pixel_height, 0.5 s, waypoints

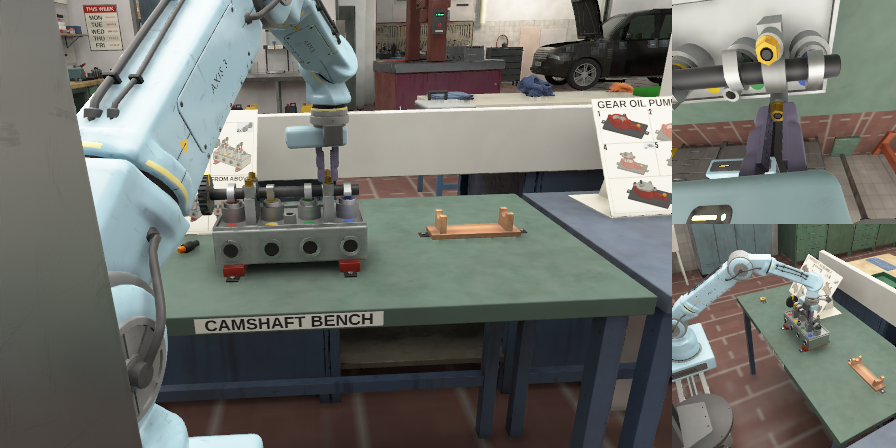R -14 218 872, 0 100 0, 99 0 17, 12. Base. Camera 395, -1 34 94, 100 2 0

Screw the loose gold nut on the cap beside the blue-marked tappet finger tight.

R329174177500584500495 B500500500
